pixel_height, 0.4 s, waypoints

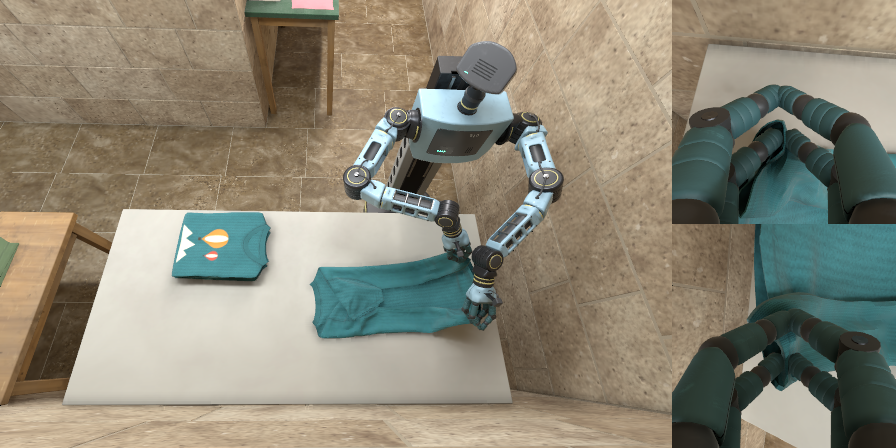R 476 1033 341, 46 82 -34, -89 44 -15, 0, tips 18 0 130, 19 8 133, -19 8 130, -19 -6 131. L 491 1027 112, -1 61 -80, -100 -6 -3, 0, tips 19 1 130, 19 -7 133, -19 -8 131, -19 7 131. Base. Camera 1226, 3 91 40, 100 -3 0

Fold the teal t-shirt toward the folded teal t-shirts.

R458255193500500499500t500537465i500449438m500452446r500548443 L475322199500500499500t500462465i500550439m500550442r500451443 B504424500
